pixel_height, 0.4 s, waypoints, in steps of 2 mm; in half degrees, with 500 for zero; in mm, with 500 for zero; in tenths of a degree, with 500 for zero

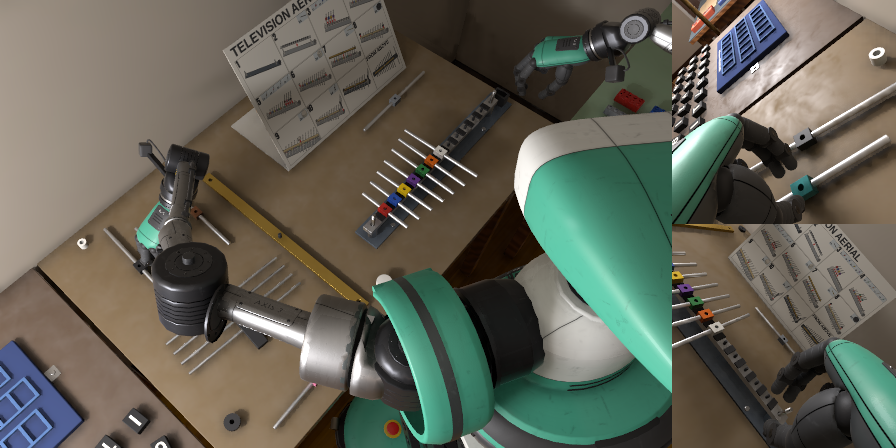R 398 848 777, -8 100 2, -94 -8 33, 24, tips 15 28 124, 24 67 125, 6 66 125, -10 40 66, -21 39 60. L -343 996 494, -1 100 -2, 63 3 78, 24, tips 15 -28 124, 24 -66 125, 7 -67 126, -10 -40 66, -21 -39 60. Base. Camera 1835, 0 87 48, 100 0 0

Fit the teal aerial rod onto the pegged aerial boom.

R533089493500500500499t500501500i500500500m500499500r500500500l500500500 L164248419500501501500t500500500i500500500m500499499r500500500l500500500 B500500500
